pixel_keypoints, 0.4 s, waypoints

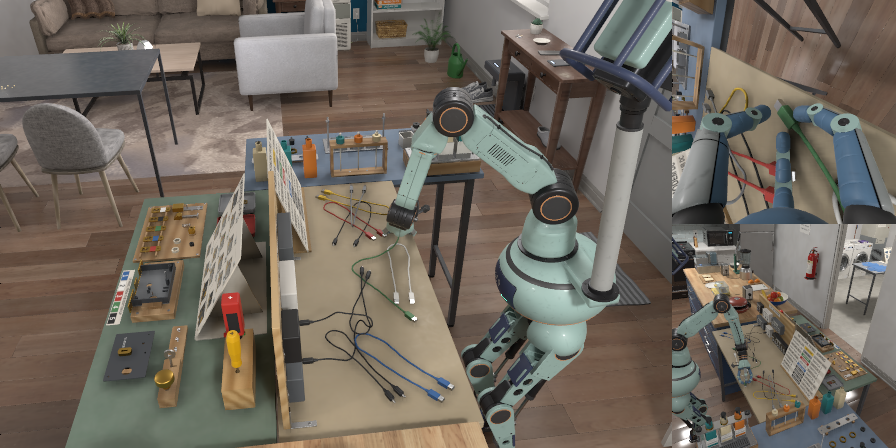R 214 8 1894, 9 15 99, -7 99 -14, 31, tips 0 -26 147, 19 10 146, -21 11 145. Base. Camera 1965, -2 -82 -57

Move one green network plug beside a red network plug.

R563490480562485482562512481t500504500i500503501m501501502 B500500500
